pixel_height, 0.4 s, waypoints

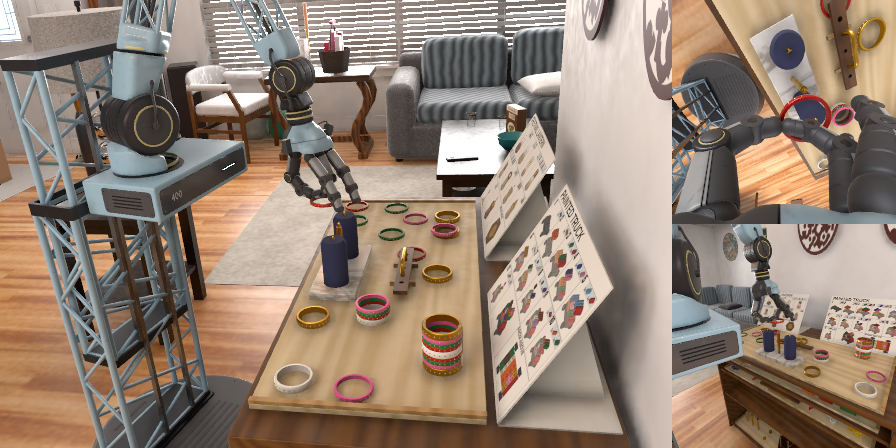R -86 508 1335, 9 99 -8, 77 -12 -63, 0, tips 0 -14 158, 30 96 176, 0 6 161, -30 96 176. Base. Camera 723, -3 40 92, 100 7 0

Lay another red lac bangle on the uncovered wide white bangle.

R313201220500497499501t500512492i500499500m500482488r500499500 B500500500
